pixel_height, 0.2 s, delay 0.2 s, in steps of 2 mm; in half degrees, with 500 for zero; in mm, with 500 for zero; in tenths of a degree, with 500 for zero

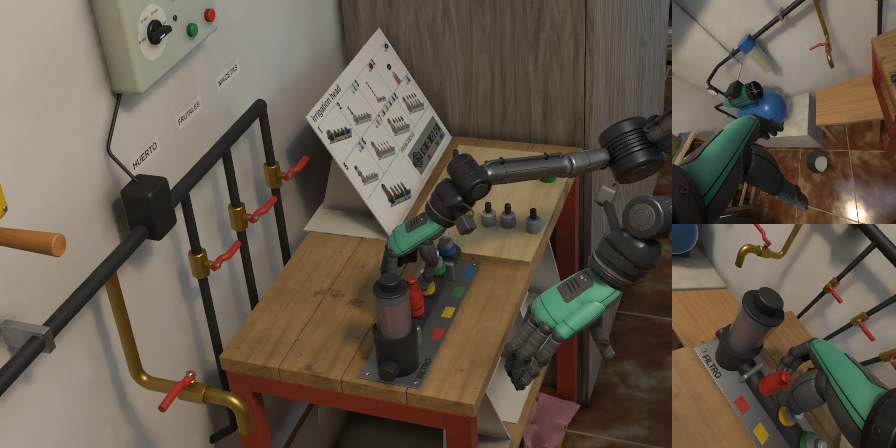R 7 1113 1516, -2 100 -1, -100 -2 -3, 21, tips 13 29 124, 23 66 125, 6 64 125, -10 40 60, -21 40 54. L 177 895 1040, 1 100 0, 99 0 15, 96, tips 15 12 123, 21 -106 124, 4 -106 125, -13 -107 122, -28 -104 102. Base. Camera 1970, -6 54 84, 99 11 0

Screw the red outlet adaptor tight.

R412287428499607499485t506520493i498488496m500492497r500502497l500502497 L560359537 B500500500
